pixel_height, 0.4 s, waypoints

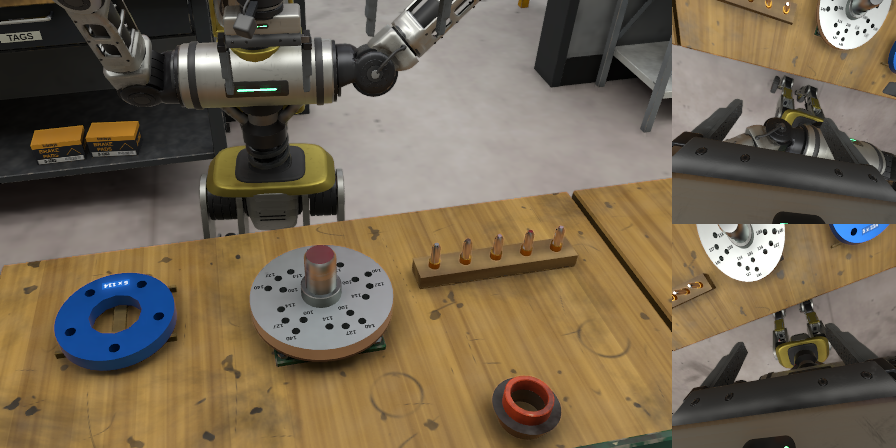R -113 509 941, 0 100 0, -100 0 -5, 110. L 110 462 1043, -7 100 -6, -98 -8 -19, 110. Camera 841, -1 65 76, 100 1 0

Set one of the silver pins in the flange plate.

R267083332 L473084298497461526500
